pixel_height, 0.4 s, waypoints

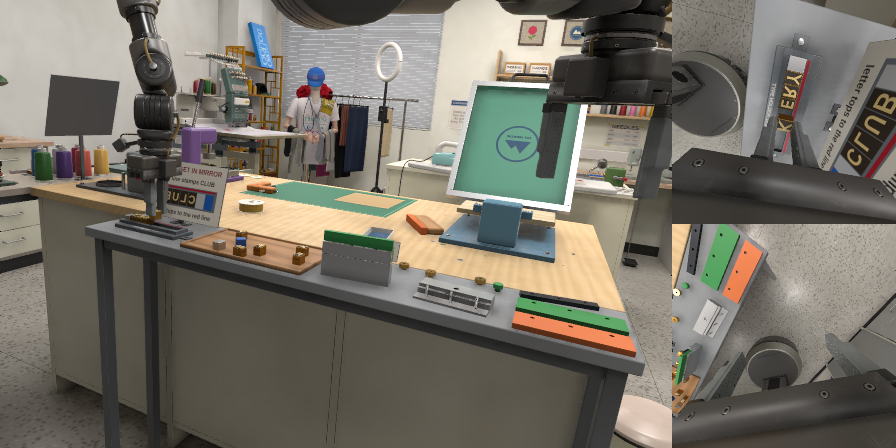R 272 47 486, 0 100 0, 37 0 -93, 110. L -379 243 1004, 0 100 0, 43 0 90, 20. Base. Camera 295, 2 24 97, 100 -8 0

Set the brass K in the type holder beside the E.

R590175247 L154210047500499500480 B500500500
